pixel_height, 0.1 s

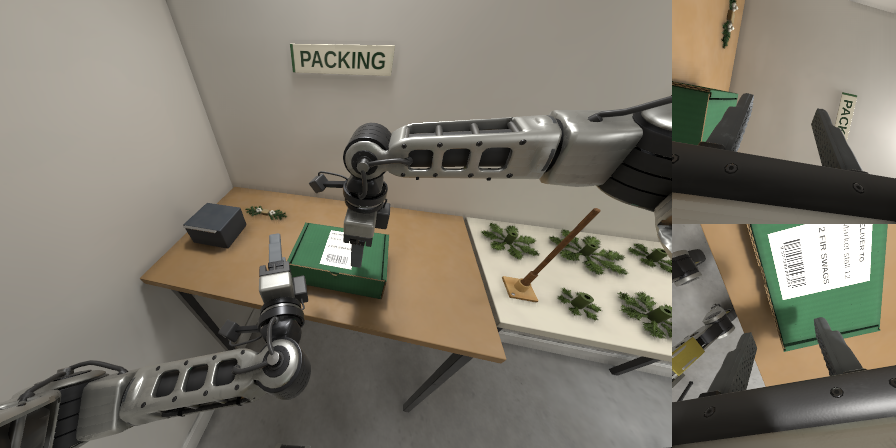R 46 340 307, 0 100 5, 21 -5 98, 60. L -116 342 297, -23 0 97, 1 -100 0, 60. Base. Head 3 42. Camera 498, 0 67 74, 100 0 0

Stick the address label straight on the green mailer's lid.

R368246175500500500500 L272247164500500500500 B500500500
